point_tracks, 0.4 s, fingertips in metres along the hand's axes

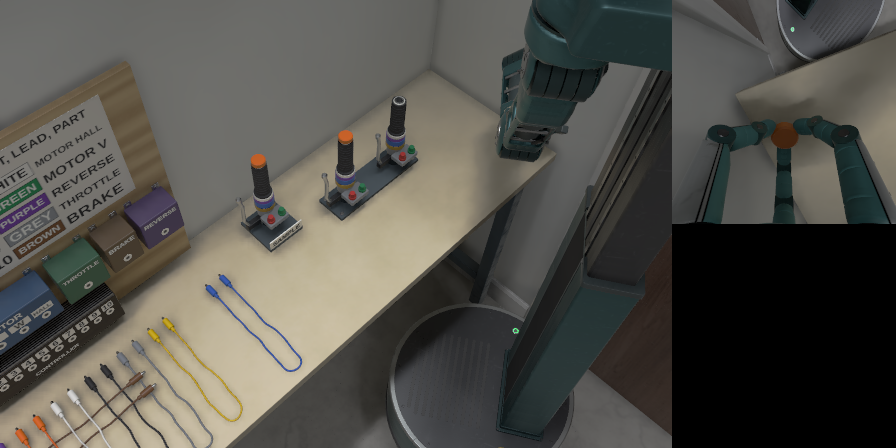R 485 -215 1713, 1 57 82, -99 -9 8, 25, tips 0 -20 151, 18 11 151, -19 11 151. Base. Camera 1338, -1 -57 -82
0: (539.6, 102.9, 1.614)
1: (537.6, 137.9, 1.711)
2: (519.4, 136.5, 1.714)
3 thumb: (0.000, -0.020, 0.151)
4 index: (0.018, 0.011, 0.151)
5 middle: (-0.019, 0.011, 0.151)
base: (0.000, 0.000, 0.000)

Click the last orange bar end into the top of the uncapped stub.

0: (516.6, 86.4, 1.562)
1: (512.2, 122.0, 1.662)
2: (500.4, 123.8, 1.658)
3 thumb: (0.000, 0.003, 0.139)
4 index: (-0.010, -0.006, 0.131)
5 middle: (0.010, -0.006, 0.132)
